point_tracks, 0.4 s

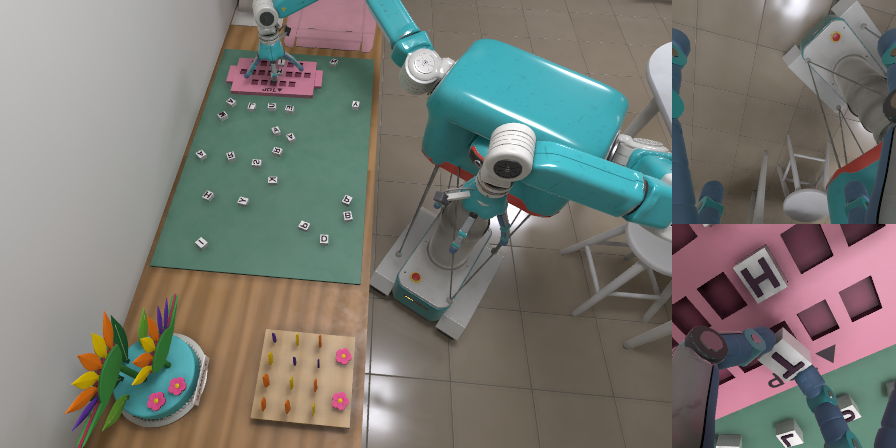R -203 -491 1362, -1 52 85, 20 84 -51, 22, tips 0 -16 123, 90 0 113, 0 19 123, -89 0 115. L 269 -4 835, -2 51 86, -82 -50 28, 126, tips 0 73 123, 73 0 123, 0 -73 123, -73 0 123. Base. Camera 983, 2 -51 -86
0: (268.5, 40.2, 1.260)
1: (272.3, 68.8, 1.373)
2: (273.8, 77.2, 1.352)
3: (0.000, -0.016, 0.123)
4: (0.090, 0.000, 0.113)
5: (0.000, 0.019, 0.123)
6: (-0.089, 0.000, 0.115)
10: (489.5, 186.3, 0.732)
11: (437.0, 203.4, 0.856)
12: (503.2, 239.9, 0.815)
13: (0.000, 0.073, 0.123)
14: (0.073, 0.000, 0.123)
15: (0.000, -0.073, 0.123)
16: (-0.073, 0.000, 0.123)
base: (0.000, 0.000, 0.000)

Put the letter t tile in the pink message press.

0: (264.9, 31.9, 1.285)
1: (270.0, 61.9, 1.395)
2: (268.8, 67.3, 1.381)
3: (0.000, -0.013, 0.121)
5: (0.000, 0.014, 0.121)
6: (-0.093, 0.000, 0.111)
10: (489.4, 186.3, 0.732)
11: (437.0, 203.3, 0.856)
12: (503.2, 239.9, 0.815)
